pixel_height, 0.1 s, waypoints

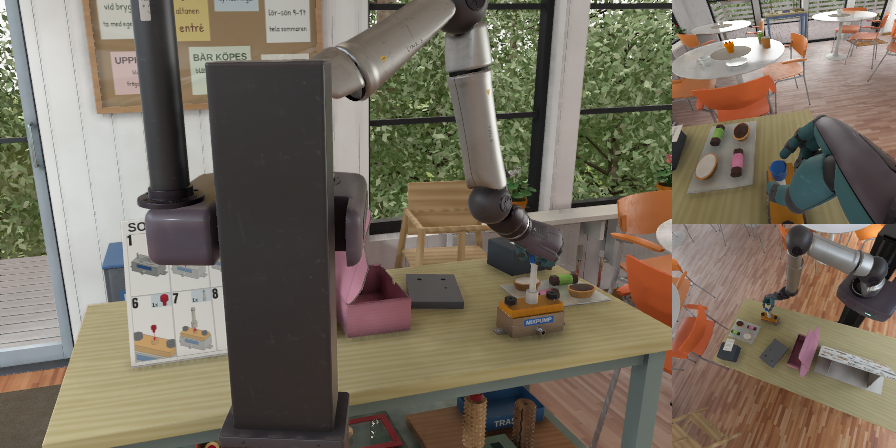R 408 423 1165, 10 77 63, 99 0 -17, 19, tips 15 23 124, 15 70 125, 7 43 74, -10 40 64, -21 39 59. Base. Camera 589, -1 28 96, 100 2 0

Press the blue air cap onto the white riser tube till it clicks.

R535252174500500500515t500486500i500514500m500500500r500500502l500500500 B500500500
